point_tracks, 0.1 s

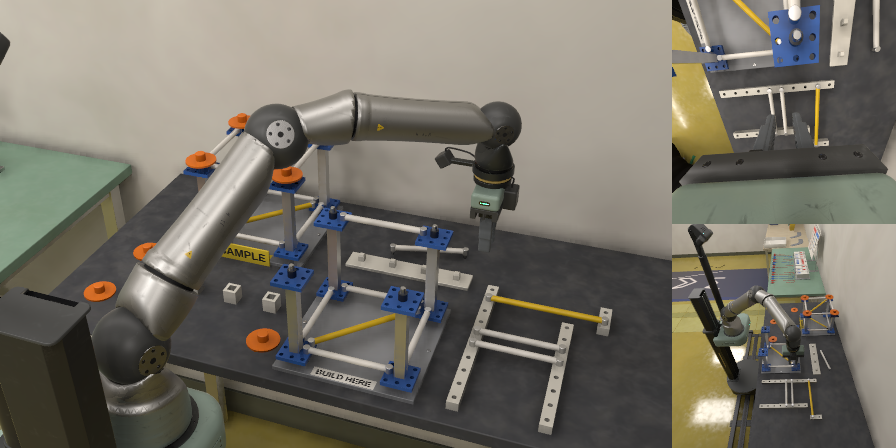R 267 28 1444, 2 85 53, 36 -50 79, 24. Base. Camera 1032, -2 -84 -54
0: (491.3, 179.8, 1.380)
1: (483.1, 245.5, 1.427)
2: (488.3, 232.6, 1.461)
base: (0.000, 0.000, 0.000)

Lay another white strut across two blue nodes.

0: (512.8, 200.9, 1.381)
1: (504.2, 265.8, 1.428)
2: (509.0, 252.4, 1.462)
